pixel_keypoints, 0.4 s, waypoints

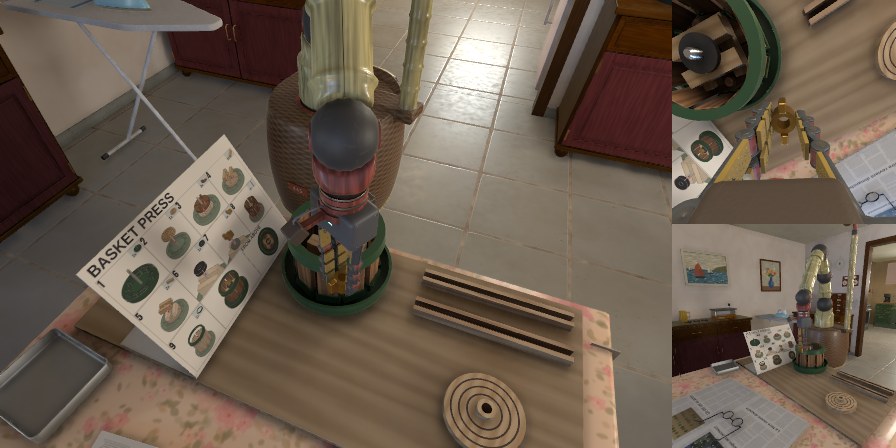R 12 87 666, 1 68 73, 64 56 -53, 29. Base. Camera 1519, 0 -70 -71

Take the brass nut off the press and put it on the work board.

R511627523509668520513701518 B500500500
